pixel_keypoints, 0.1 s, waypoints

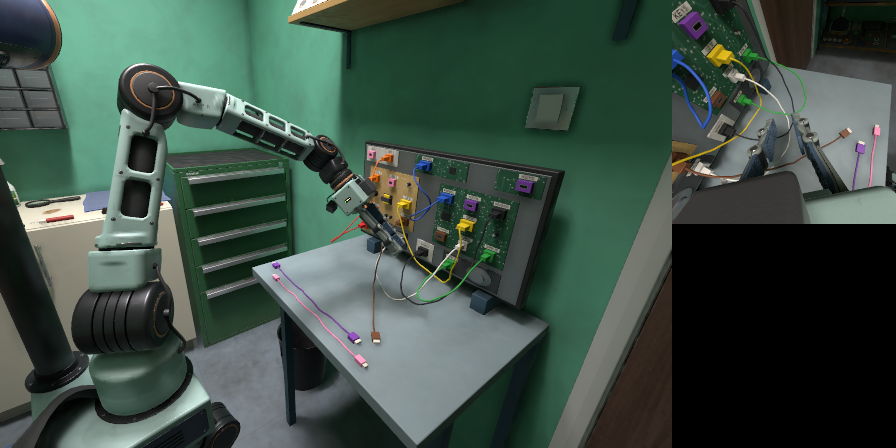R 142 46 744, 65 76 3, -35 33 -88, 29. Base. Camera 488, 2 -93 -37

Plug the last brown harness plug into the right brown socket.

R526477502560531485553543488 B500500500
